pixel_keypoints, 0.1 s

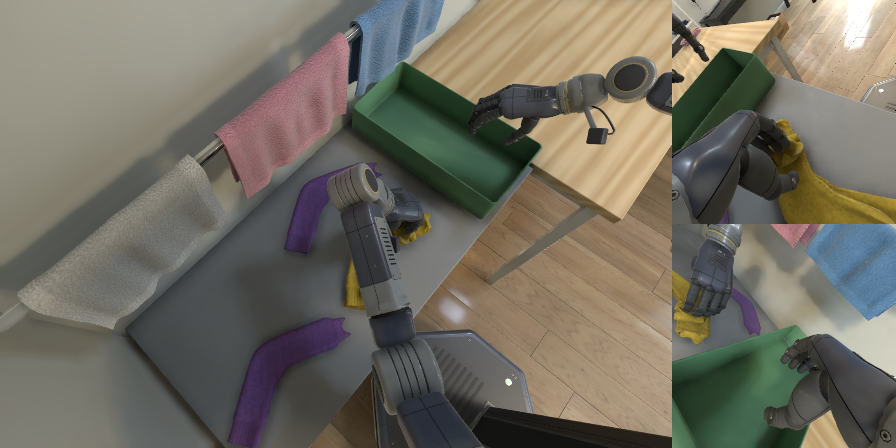R 329 -190 772, -23 33 92, -94 -31 -12, 64, tips 15 7 124, 21 86 125, 4 86 125, -13 87 122, -27 89 109. L 134 18 794, -3 48 88, -93 32 -20, 34, tips 15 -22 124, 21 -71 125, 4 -71 125, -13 -72 122, -28 -74 110. Camera 775, -3 -40 -92

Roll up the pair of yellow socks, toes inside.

R694310500670374499637355500t500500500i500500500m500499500r500500500l500500500 L574466500552515500571506499t501497500i500501500m500502500r500504500l500503500
